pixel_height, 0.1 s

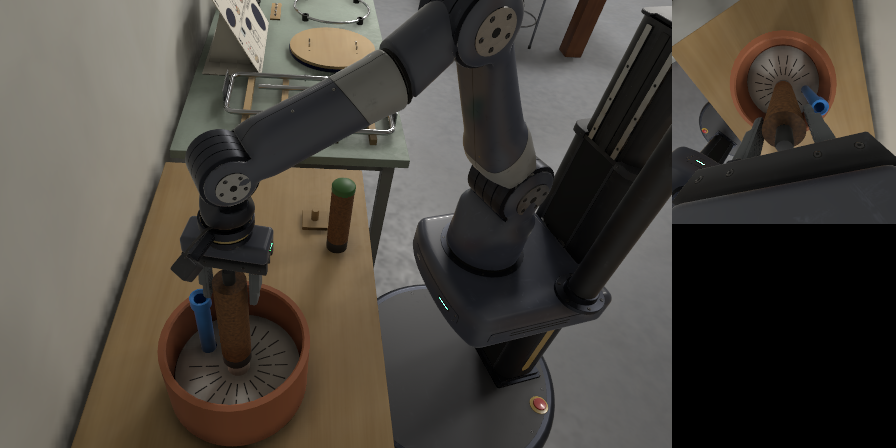R -102 586 442, -2 100 -1, -99 -2 11, 56. Base. Camera 839, 6 70 71, 100 -8 0

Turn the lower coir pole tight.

R231290253501447500506 B500500500
